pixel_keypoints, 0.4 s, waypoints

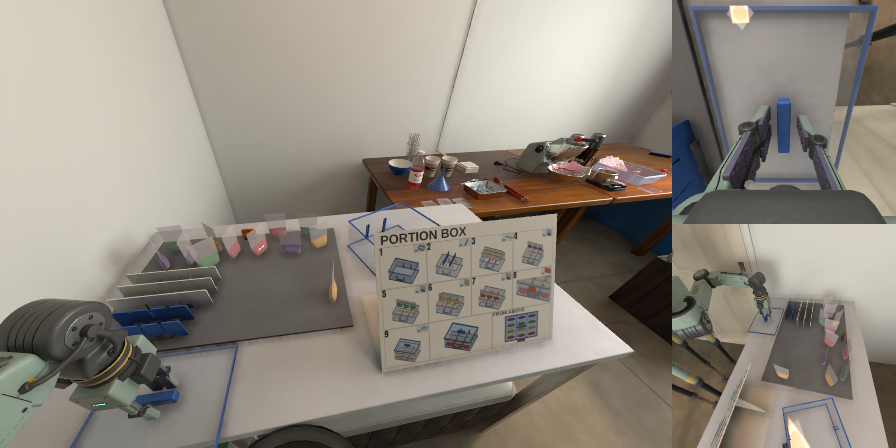R -337 324 419, 0 80 60, 13 59 -79, 34. Base. Camera 543, 0 -80 -60

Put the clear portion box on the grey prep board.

R252663337308693374291746360 B500500500
